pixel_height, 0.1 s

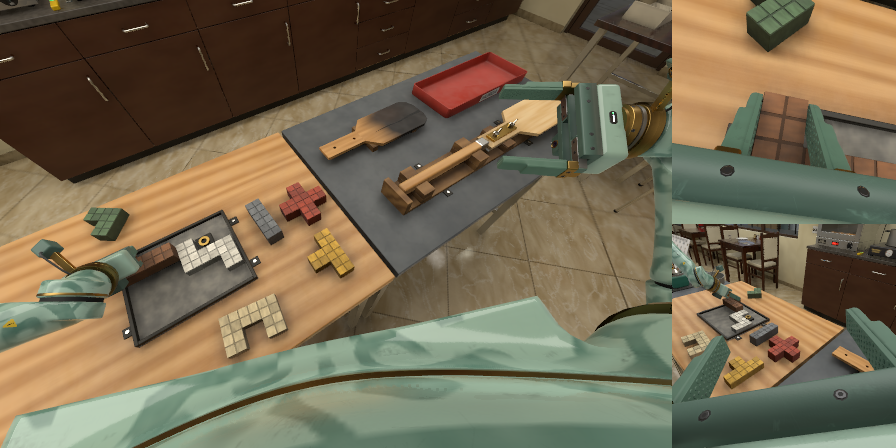R 252 237 305, -97 12 22, 19 -27 95, 110. L -494 526 224, -42 65 63, 83 1 55, 40. Base. Camera 575, 0 86 51, 100 0 0

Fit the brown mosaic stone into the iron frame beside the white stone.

R509125339 L120257045500500499485 B500500500
